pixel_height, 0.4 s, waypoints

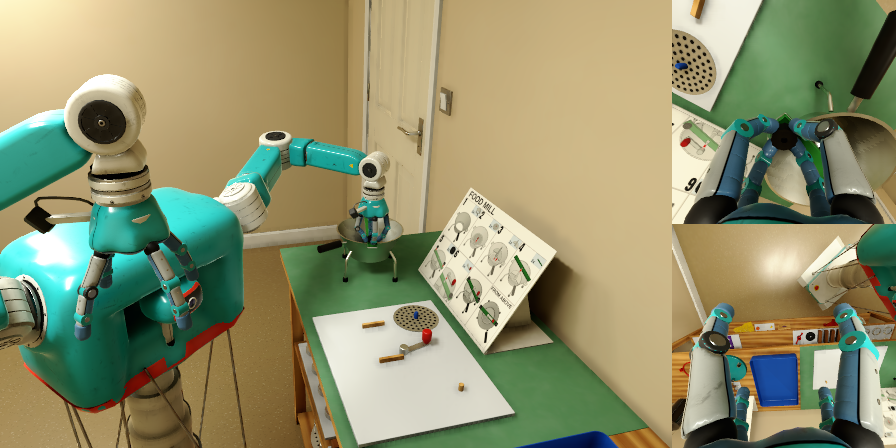R -224 333 516, 0 100 0, 58 0 81, 126, tips 0 -73 123, 72 0 123, 0 72 123, -72 0 123. L 102 668 1345, 0 100 1, -100 0 -7, 20, tips 0 17 123, 17 0 122, 0 -17 123, -17 0 123. Base. Camera 830, 0 42 91, 100 0 0

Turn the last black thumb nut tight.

R141298497 L371237162500465500508t500505500i505500500m500495500r495500500 B500500500
